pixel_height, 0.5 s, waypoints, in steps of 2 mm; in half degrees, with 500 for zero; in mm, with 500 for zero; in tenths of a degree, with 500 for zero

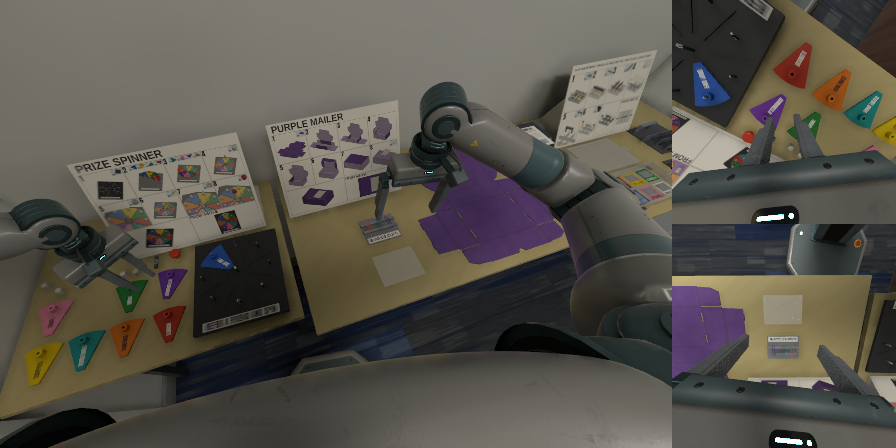R 172 498 371, 0 100 0, -99 0 -17, 128. L -504 628 245, 0 100 0, -54 0 -84, 36. Base. Camera 1517, 0 83 55, 100 0 0

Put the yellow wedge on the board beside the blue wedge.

R405209510500500500500 L041333440500451500501 B500500500
